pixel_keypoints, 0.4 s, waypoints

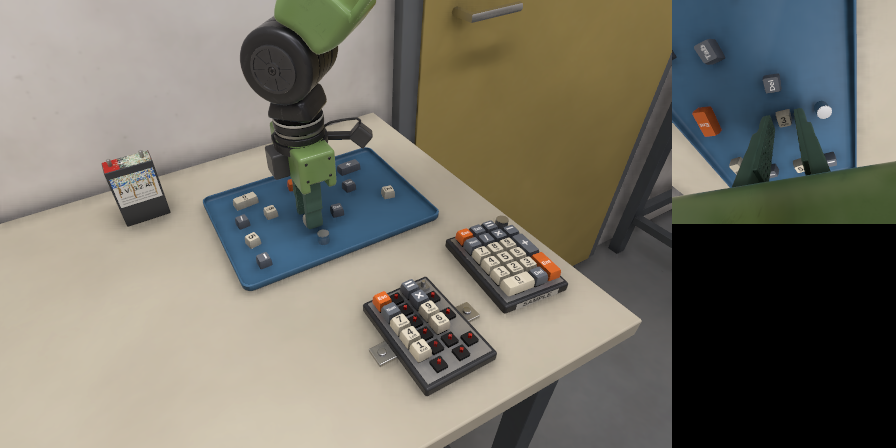R -38 -7 693, 5 76 65, 42 57 -71, 27. Base. Camera 452, -5 -76 -65

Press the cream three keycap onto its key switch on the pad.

R465386501470486488475498515 B500500500
